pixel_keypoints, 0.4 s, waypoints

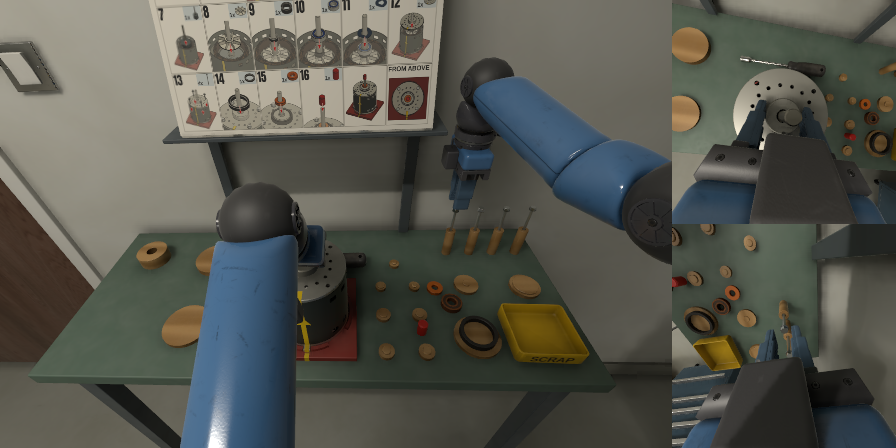R 252 -51 640, 5 77 64, 3 -64 77, 22. L -56 56 517, 8 26 96, 100 1 -8, 50. Base. Camera 1314, -5 -77 -64

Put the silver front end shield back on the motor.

R634380500 L448526501490548500440547502 B500500500
